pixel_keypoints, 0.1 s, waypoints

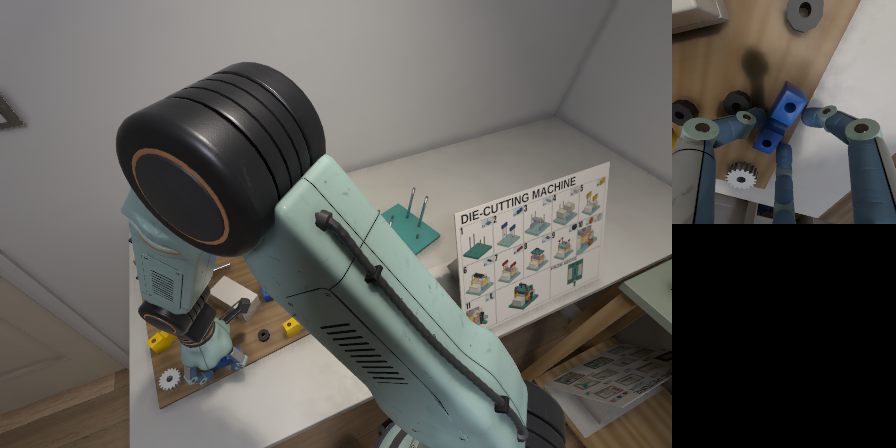R -234 283 672, 1 67 74, 32 70 -64, 40, tips 0 -28 146, 24 14 146, -24 14 146. Base. Head -39 48. Camera 722, 0 -67 -74

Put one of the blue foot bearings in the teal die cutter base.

R366669498384686495387723503t500504500i496498500m504498500 B500500500 E501500
